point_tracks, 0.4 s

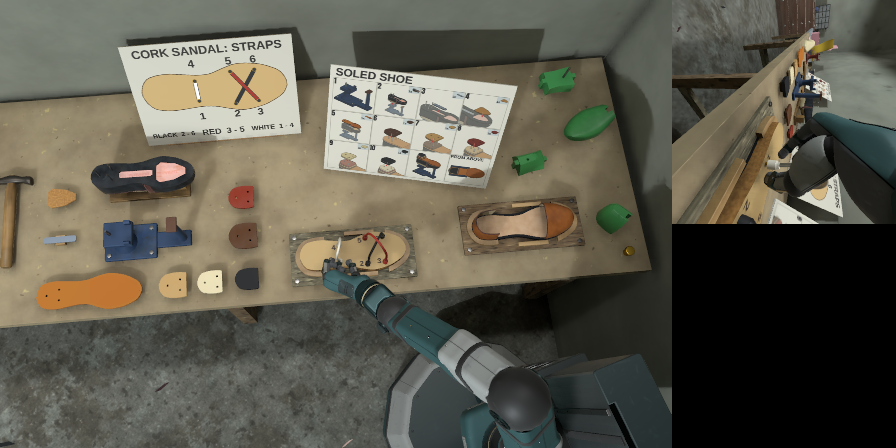R 8 92 1455, -1 -49 87, -99 -9 -6, 15, tips 17 25 124, 15 66 125, 6 43 75. Base. Camera 1482, 0 -28 -96
0: (339.1, 291.0, 1.350)
1: (345.8, 262.2, 1.456)
2: (331.3, 260.9, 1.454)
3: (0.017, 0.025, 0.124)
4: (0.015, 0.066, 0.125)
5: (0.006, 0.043, 0.075)
base: (0.000, 0.000, 0.000)

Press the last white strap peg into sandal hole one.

0: (337.8, 290.5, 1.348)
1: (345.5, 261.8, 1.453)
2: (332.5, 261.3, 1.453)
3: (0.015, 0.028, 0.125)
4: (0.015, 0.066, 0.126)
